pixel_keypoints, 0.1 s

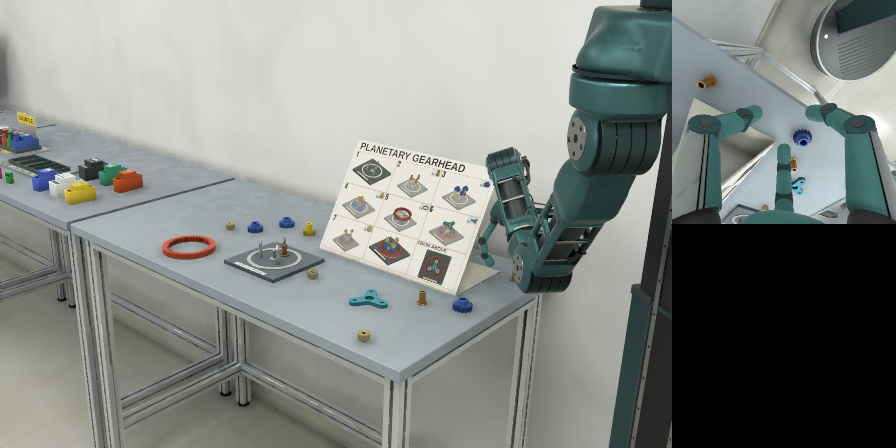R 377 81 1675, -2 94 35, -61 27 -75, 59, tips 0 -38 152, 33 19 153, -33 19 153. Base. Camera 745, 1 -94 -34

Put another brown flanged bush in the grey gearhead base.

R689475514685543512675555522t500512500i489494500m511494500 B500500500
